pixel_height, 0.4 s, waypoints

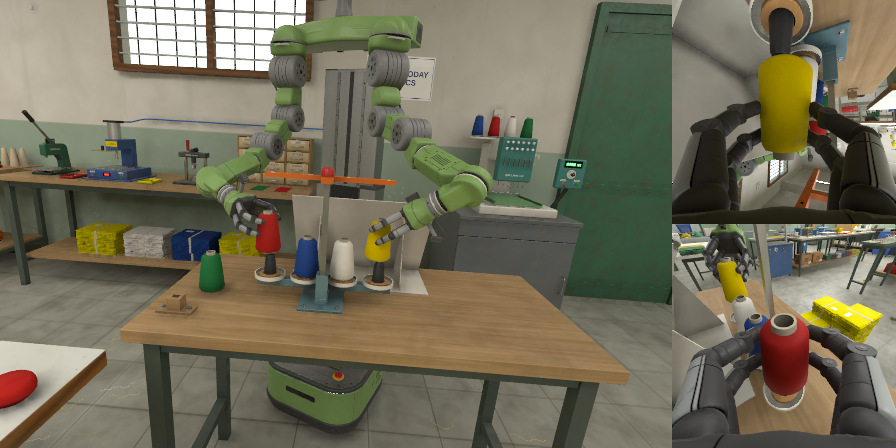R -171 255 932, 78 34 -53, -56 0 -83, 44, tips 19 -29 146, 18 31 146, -18 35 146, -18 -33 146. L 136 252 905, -71 59 39, -48 0 -88, 48, tips 19 33 146, 18 -31 146, -18 -28 146, -18 29 146. Base. Camera 452, 1 25 97, 100 -6 0

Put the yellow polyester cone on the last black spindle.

R269229184503499503485t500515496i501474491m501475494r501526492 L383236189497500497485t500483495i500525492m500524492r500474492 B500500500
